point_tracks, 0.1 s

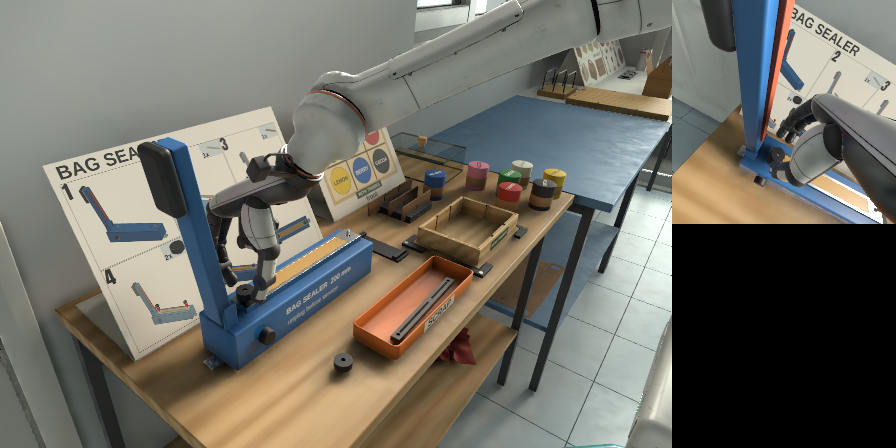R -141 87 705, -8 95 30, -80 -25 55, 48, tips 20 31 177, 34 100 178, 9 101 178, -14 58 94, -30 55 85. Camera 1222, 2 -87 -49
0: (241.7, 203.8, 0.669)
1: (255.9, 289.3, 0.687)
2: (224.1, 275.0, 0.724)
3: (0.020, 0.031, 0.177)
4: (0.034, 0.100, 0.178)
5: (0.009, 0.101, 0.178)
6: (-0.014, 0.058, 0.094)
7: (-0.030, 0.055, 0.085)

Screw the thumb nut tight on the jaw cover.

0: (238.0, 206.2, 0.659)
1: (257.7, 290.0, 0.687)
2: (222.5, 276.6, 0.718)
3: (0.022, 0.031, 0.177)
6: (-0.014, 0.058, 0.093)
7: (-0.030, 0.055, 0.084)
